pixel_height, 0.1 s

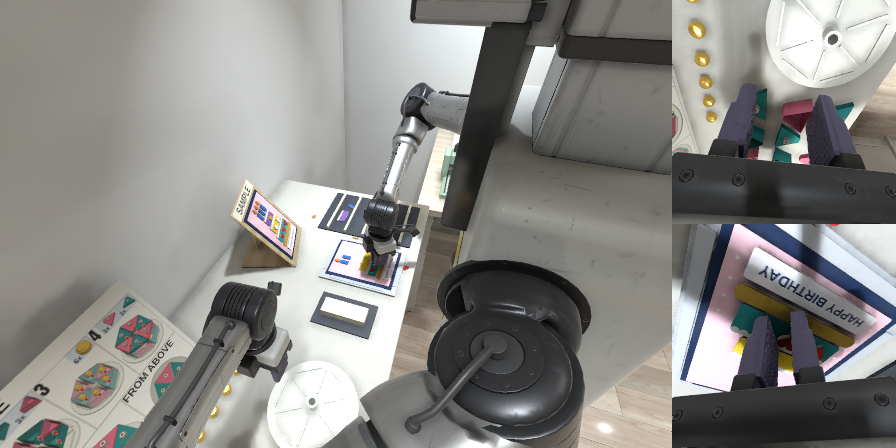R 101 735 659, 0 100 0, 36 0 -93, 15. L -147 579 271, 0 100 0, 94 0 -34, 44. Base. Camera 763, -2 67 74, 100 4 0

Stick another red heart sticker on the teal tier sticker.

R378258024500500500485 L266363184 B500500500
